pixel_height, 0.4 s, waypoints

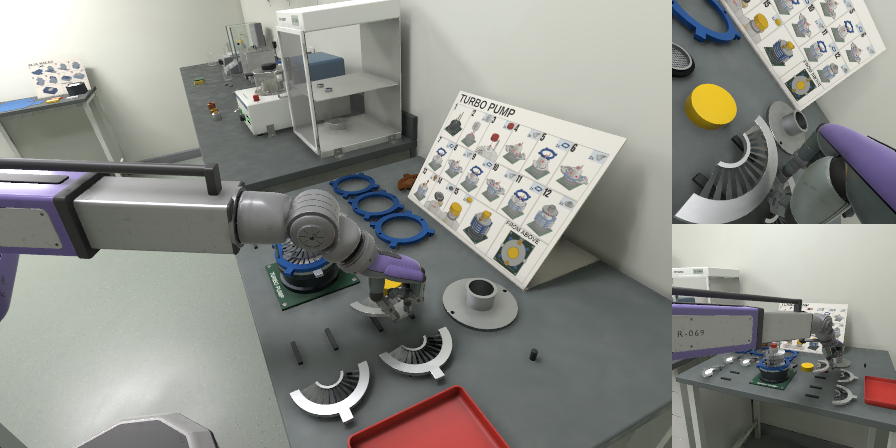R 61 460 431, 10 97 -24, 93 -1 37, 0, tips 15 35 121, 16 59 122, 7 33 71, -8 29 64, -17 31 57. Base. Camera 516, -6 54 84, 99 11 0

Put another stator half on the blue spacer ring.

R371279112500500500500t507540475i509459476m500500500r500501499l501500501 B500500500
